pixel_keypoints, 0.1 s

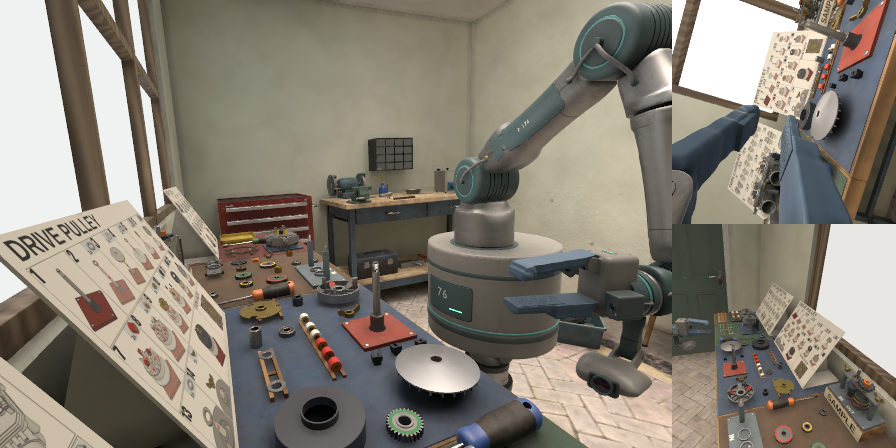R 244 103 434, -100 5 -8, 3 99 17, 31. Base. Camera 300, -5 -99 -16

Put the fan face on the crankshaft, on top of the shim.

R761623509680607509678659509 B500500500
